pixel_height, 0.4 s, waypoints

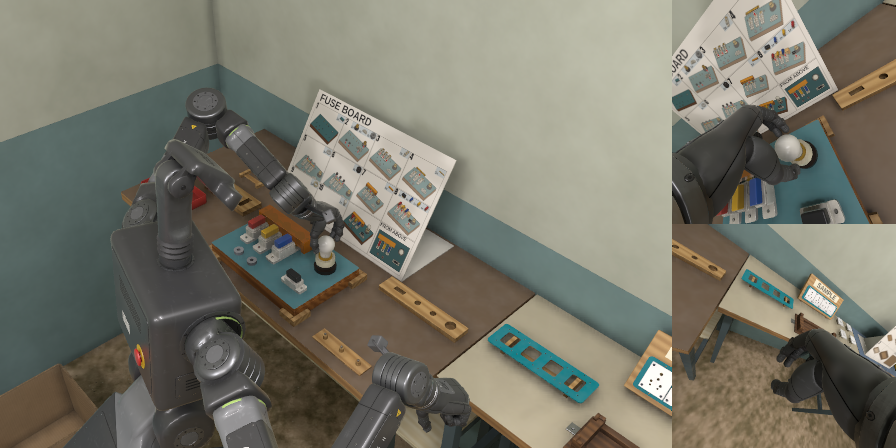R 196 1101 822, 0 100 0, 88 0 48, 28, tips 15 25 125, 24 68 125, 7 68 125, -10 41 66, -21 39 59. L -15 1142 1384, 0 100 -1, -65 -1 -76, 53, tips 15 -12 124, 24 -80 125, 7 -81 125, -10 -40 66, -21 -39 60. Base. Camera 1272, 1 62 79, 100 -1 0

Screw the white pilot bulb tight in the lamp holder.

R437420171500500500501t500500500i500500501m500500500l500500500 L325241130500438501491t500495500i500505500m500505500r500500500l500500500 B500500500
